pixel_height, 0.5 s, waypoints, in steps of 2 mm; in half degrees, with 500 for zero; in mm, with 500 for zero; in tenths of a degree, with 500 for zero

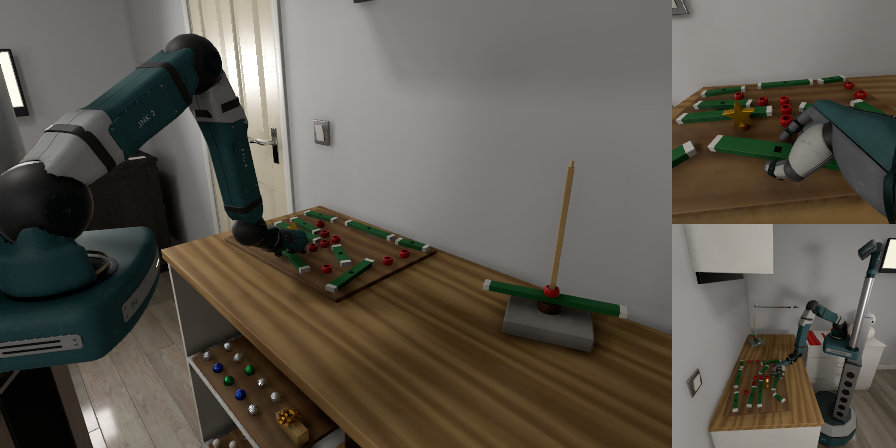R -145 474 1066, -22 72 66, 95 0 32, 24, tips 15 20 124, 16 73 125, 7 44 74. Base. Camera 1322, -1 35 94, 100 4 0

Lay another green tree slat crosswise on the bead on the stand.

R288251423500500500476t501514498i501487498m500500498 B500500500
